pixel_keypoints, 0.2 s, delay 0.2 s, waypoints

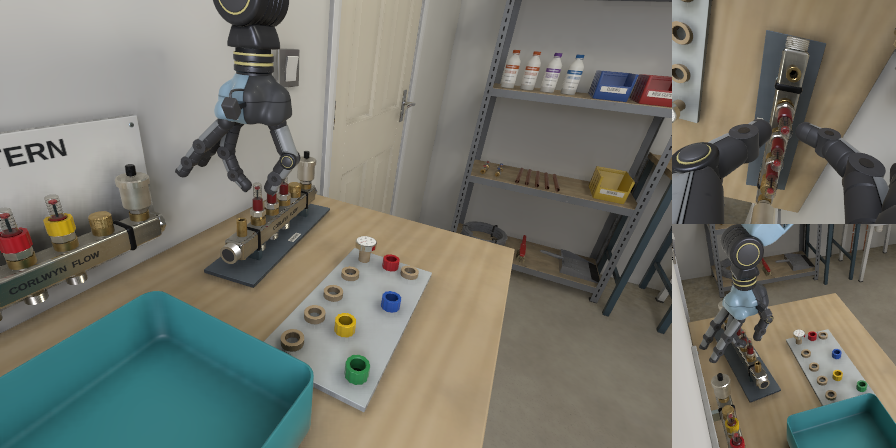R -138 -76 628, -7 89 46, -97 -16 16, 24, tips 0 -25 176, 30 124 157, 0 23 178, -30 124 157. Camera 378, 7 -89 -45

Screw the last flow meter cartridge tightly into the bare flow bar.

R419328501431431522411436479t500500500i500501499m500500500r500500500
